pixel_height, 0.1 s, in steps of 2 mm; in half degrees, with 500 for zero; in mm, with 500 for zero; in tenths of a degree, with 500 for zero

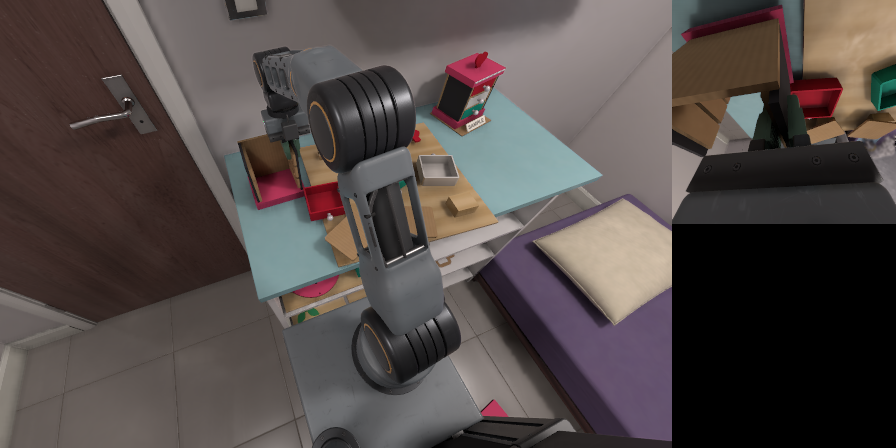R -111 480 538, 5 99 -13, 93 0 36, 12. Base. Camera 1415, 0 83 55, 100 0 0

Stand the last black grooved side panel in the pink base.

R291151465500500500496 B500500500
